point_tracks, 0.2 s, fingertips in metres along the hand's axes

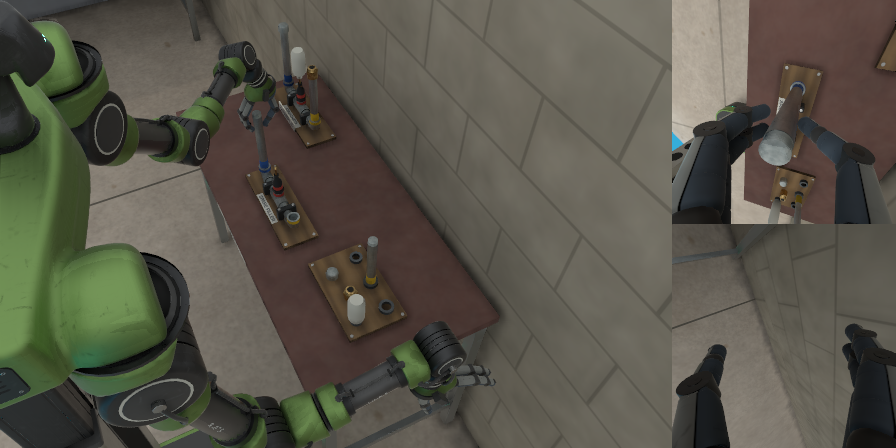R 251 351 1234, 55 41 72, 79 -54 -29, 126, tips 0 -75 146, 12 74 147, -12 74 147. L -225 -290 1716, -15 70 70, 85 -27 45, 30, tips 0 24 146, 12 -23 147, -12 -23 146. Base. Camera 2129, -1 -63 -78
0: (430.6, 379.5, 1.147)
1: (426.6, 408.2, 1.255)
2: (486.2, 375.7, 1.213)
3 thumb: (0.000, -0.075, 0.146)
4 index: (0.012, 0.074, 0.147)
5 middle: (-0.012, 0.074, 0.147)
10: (259.4, 86.5, 1.631)
11: (264.8, 120.5, 1.727)
12: (248.9, 123.9, 1.704)
13 thumb: (0.000, 0.024, 0.146)
14 index: (0.012, -0.023, 0.147)
15 middle: (-0.012, -0.023, 0.146)
base: (0.000, 0.000, 0.000)

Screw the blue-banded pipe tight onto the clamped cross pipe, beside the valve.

10: (256.8, 84.7, 1.637)
11: (262.3, 118.3, 1.733)
12: (252.4, 125.9, 1.700)
13 thumb: (0.000, 0.023, 0.145)
